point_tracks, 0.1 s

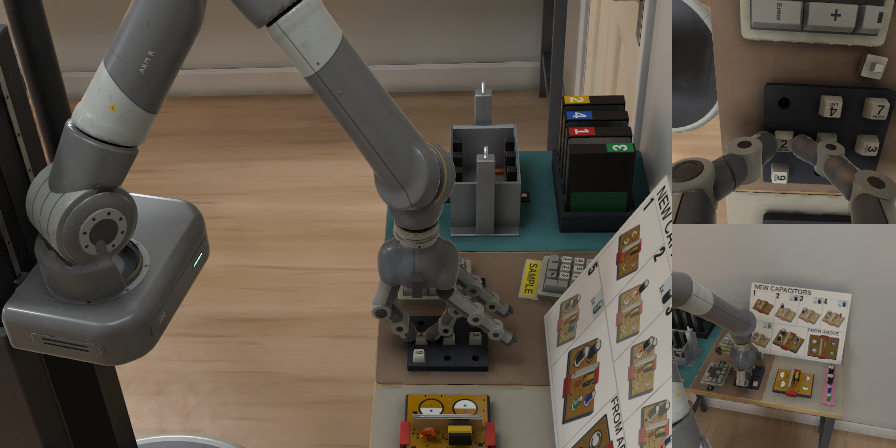R 123 152 1627, 8 78 62, 99 -1 -11, 11, tips 0 -18 176, 30 121 160, 0 16 178, -30 124 158. Camera 1180, -7 -78 -63
0: (417.4, 265.7, 1.552)
1: (409.2, 327.9, 1.628)
2: (430.7, 327.9, 1.625)
3: (0.000, -0.018, 0.176)
4: (0.030, 0.121, 0.160)
5: (0.000, 0.016, 0.178)
6: (-0.030, 0.124, 0.158)

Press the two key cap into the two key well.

0: (417.4, 264.8, 1.551)
1: (412.7, 327.0, 1.627)
2: (426.5, 327.1, 1.625)
3: (0.000, -0.017, 0.176)
4: (0.030, 0.119, 0.162)
5: (0.000, 0.013, 0.177)
6: (-0.030, 0.119, 0.162)
